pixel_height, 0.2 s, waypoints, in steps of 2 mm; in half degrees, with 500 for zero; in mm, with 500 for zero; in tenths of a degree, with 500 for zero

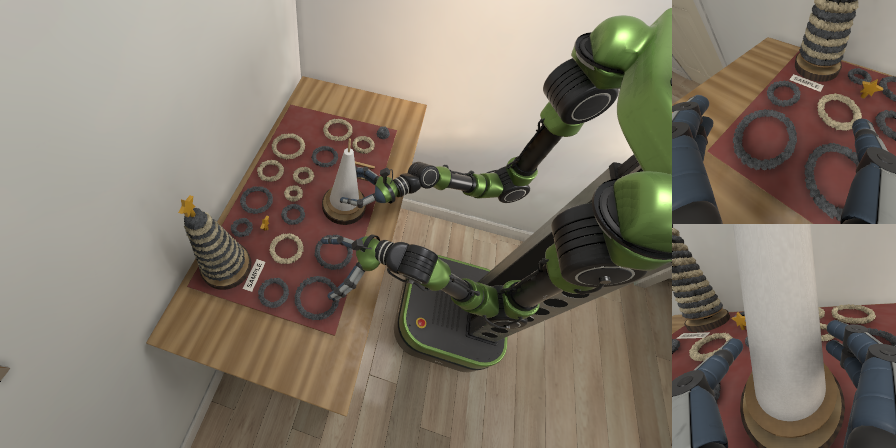R 63 826 618, -97 15 20, 20 0 98, 89, tips 0 -53 146, 12 52 147, -12 53 147. L 6 805 336, -87 48 -15, -15 4 99, 126, tips 0 82 142, 12 -82 142, -12 -82 142. Base. Camera 1771, 3 86 50, 100 -3 0

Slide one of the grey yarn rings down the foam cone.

R347185473500500500501t500500500i500500500m500500500 L326273469498474502500t500500500i500500500m500500500 B500500500
